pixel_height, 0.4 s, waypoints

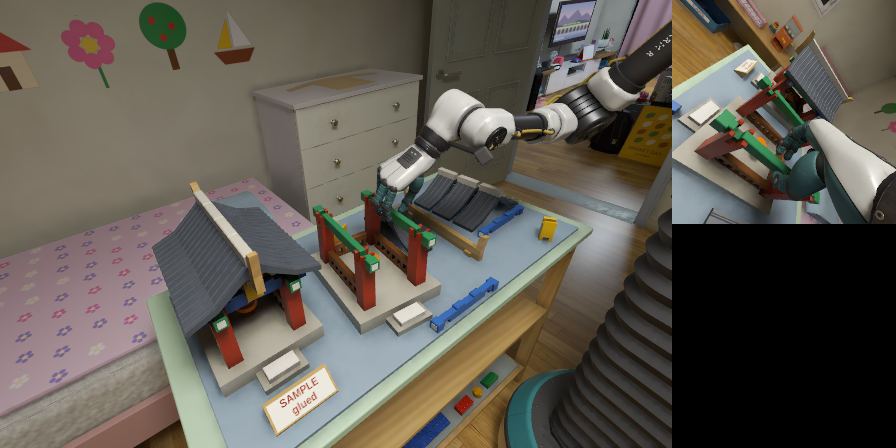R 98 369 599, -15 97 19, -88 -5 -48, 24, tips 15 27 124, 24 67 125, 6 66 125, -10 40 64, -22 40 57. Base. Camera 545, -4 55 84, 100 7 0

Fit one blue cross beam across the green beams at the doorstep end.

R386195201499510499502t500499500i500501500m500502500r500500502l500500502 B500500500
